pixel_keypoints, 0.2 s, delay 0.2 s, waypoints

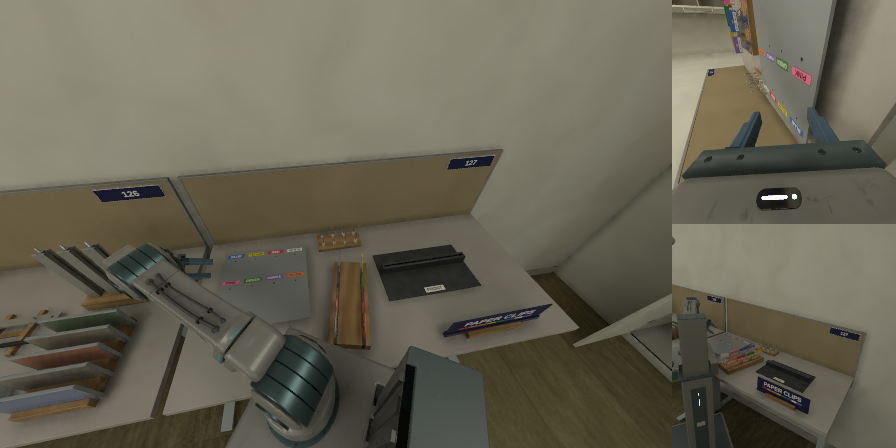R -474 167 832, 85 8 52, -39 77 51, 66. Base. Head -69 43. Camera 787, 0 -73 -68

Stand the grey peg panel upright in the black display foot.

R344577547381561536381582538 B500500500 E501500
